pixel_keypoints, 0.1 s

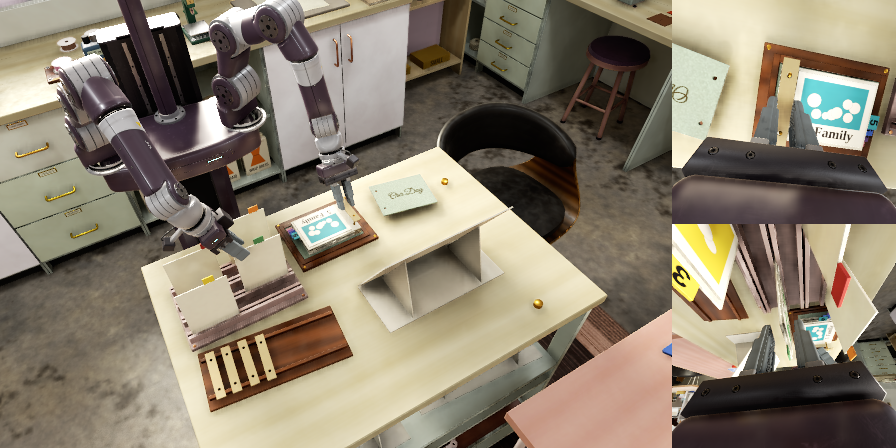R -219 56 1107, 47 46 75, -47 -59 66, 28. L 26 -57 1333, 25 88 39, -88 38 -28, 19. Base. Camera 1011, -6 -68 -73

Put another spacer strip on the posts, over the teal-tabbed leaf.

R369502505 L498408503505471504512467500 B500500500
